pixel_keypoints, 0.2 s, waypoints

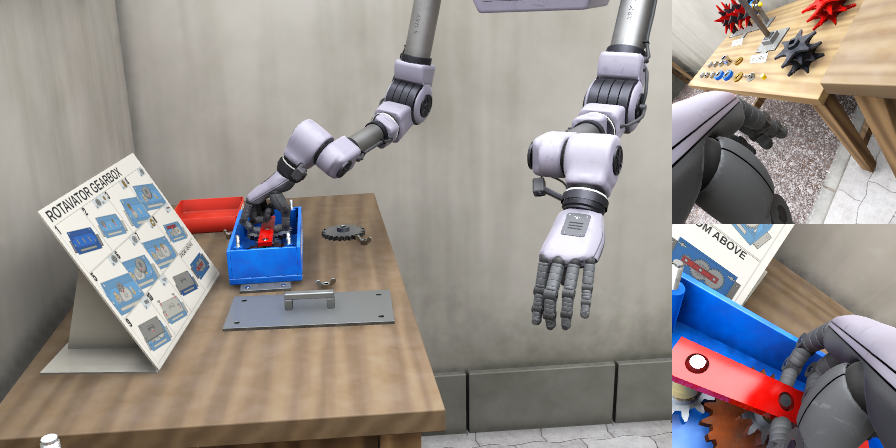R -146 22 1631, 6 96 29, -99 1 17, 11, tips 15 27 108, 22 63 109, 5 43 71, -11 40 63, -27 38 57. L 324 116 1117, 5 96 29, 55 -27 79, 96, tips 15 12 123, 26 -105 124, 5 -106 125, -16 -106 122, -40 -102 103. Base. Camera 1369, -5 -96 -29

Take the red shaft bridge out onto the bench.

R426425498435507499426507498t502513495i499486493m500500499r500500499l500500498 L722500500 B500500501
